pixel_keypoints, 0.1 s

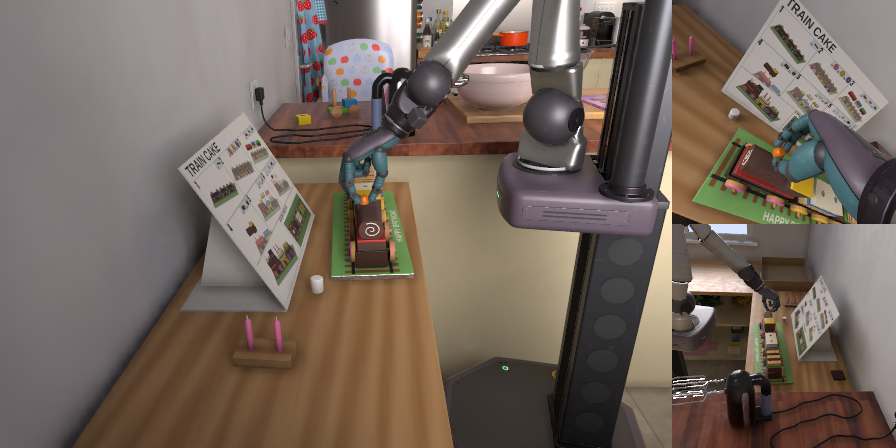R 53 -54 981, 1 91 41, -100 -1 5, 13, tips 15 31 124, 24 59 126, 6 60 126, -10 41 63, -21 40 57. Base. Camera 494, -4 -91 -40

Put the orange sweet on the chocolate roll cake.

R532373524538462522527461522t501505499i500498499m500499500r500500500l500500500 B500500500
